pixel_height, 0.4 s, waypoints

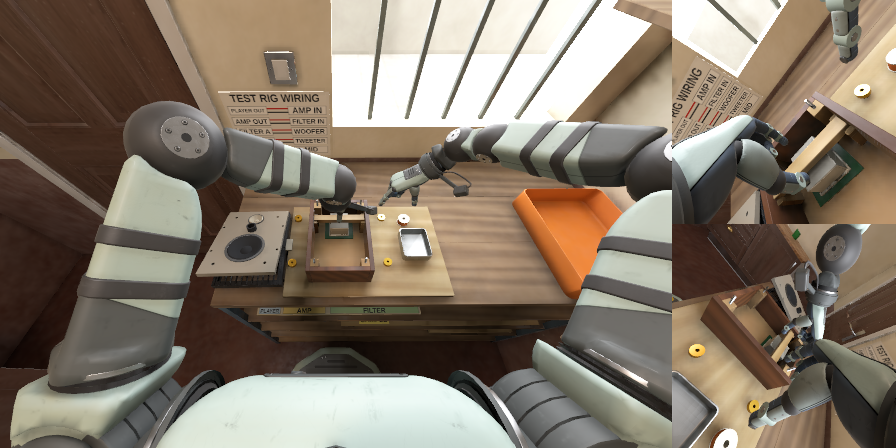R 168 469 396, -1 100 1, -100 -1 0, 54, tips 12 -6 105, 12 85 105, 6 37 62, -8 34 55. L 9 521 407, -1 100 -1, 1 -1 -100, 30, tips 12 -10 104, 13 -68 105, 5 -37 63, -8 -34 55. Base. Head 0 55. Camera 637, 0 82 57, 100 0 0

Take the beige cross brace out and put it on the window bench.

R397202168500500500499t500501500m500500499r500500500 L338215095500500500489t500491500i500509500m500501500r500500500 B500500500
